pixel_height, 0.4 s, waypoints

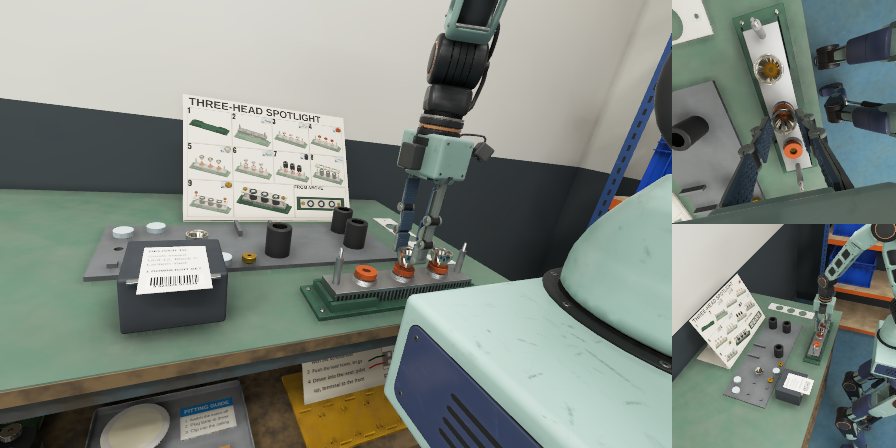R 157 196 510, 0 100 0, 42 0 -91, 38. Base. Camera 291, 5 33 94, 99 -15 0

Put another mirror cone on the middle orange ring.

R409248088500500500494 B500500500
